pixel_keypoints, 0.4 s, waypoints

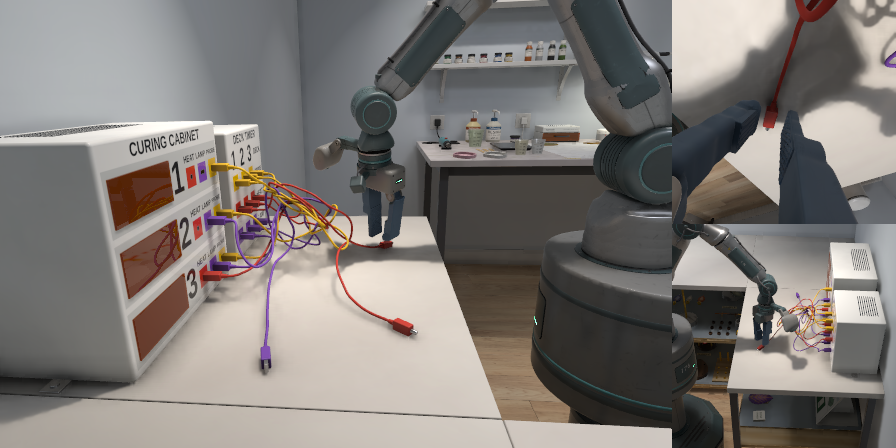R 86 12 878, 8 88 47, -67 -30 68, 27. Base. Camera 314, -3 -95 -30

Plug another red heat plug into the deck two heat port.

R532433488546514501532505496 B500500500
